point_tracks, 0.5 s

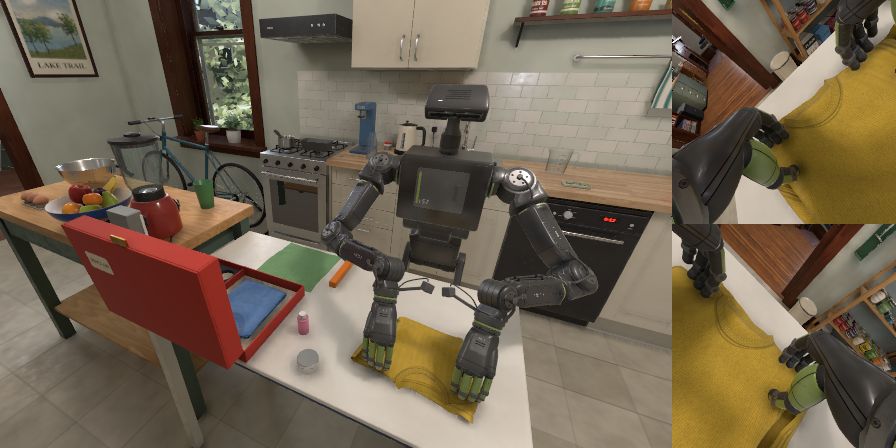R 125 338 769, 0 90 44, -24 43 -87, 43, tips 15 18 124, 21 76 126, 4 76 125, -13 76 121, -28 78 109. L 295 371 708, -2 89 45, 57 -36 74, 42, tips 15 -18 124, 21 -75 125, 4 -75 125, -12 -76 122, -28 -78 109. Base. Camera 1469, 1 -89 -45
0: (387.6, 319.4, 0.716)
1: (385.1, 345.1, 0.797)
2: (382.7, 365.0, 0.742)
3: (0.015, 0.018, 0.124)
4: (0.021, 0.076, 0.126)
5: (0.004, 0.076, 0.125)
6: (-0.013, 0.076, 0.121)
7: (-0.028, 0.078, 0.109)
10: (471.3, 344.3, 0.654)
11: (463.4, 371.0, 0.731)
12: (456.5, 390.7, 0.685)
13: (0.015, -0.018, 0.124)
14: (0.021, -0.075, 0.125)
15: (0.004, -0.075, 0.125)
16: (-0.012, -0.076, 0.122)
17: (-0.028, -0.078, 0.109)
base: (0.000, 0.000, 0.000)

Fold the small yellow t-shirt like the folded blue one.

0: (387.6, 319.7, 0.717)
1: (384.8, 347.1, 0.792)
2: (382.8, 363.5, 0.747)
3: (0.015, 0.023, 0.124)
4: (0.021, 0.068, 0.126)
5: (0.004, 0.070, 0.125)
6: (-0.013, 0.069, 0.121)
7: (-0.027, 0.072, 0.109)
10: (471.2, 344.4, 0.654)
11: (462.7, 372.7, 0.727)
12: (457.0, 388.9, 0.689)
13: (0.015, -0.023, 0.124)
14: (0.021, -0.069, 0.125)
15: (0.004, -0.069, 0.125)
16: (-0.012, -0.070, 0.122)
17: (-0.027, -0.072, 0.109)
